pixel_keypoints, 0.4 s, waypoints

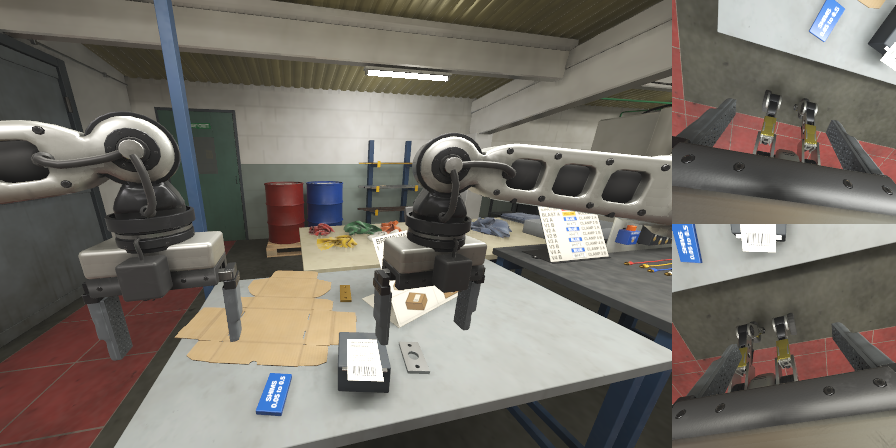R 119 136 302, 0 96 26, 98 -6 21, 110. L -185 133 266, 0 97 26, 98 -6 21, 110. Base. Head -13 15. Camera 517, 0 -96 -26

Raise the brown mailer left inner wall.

R598523498 L324523496403653497280680496 B565496445
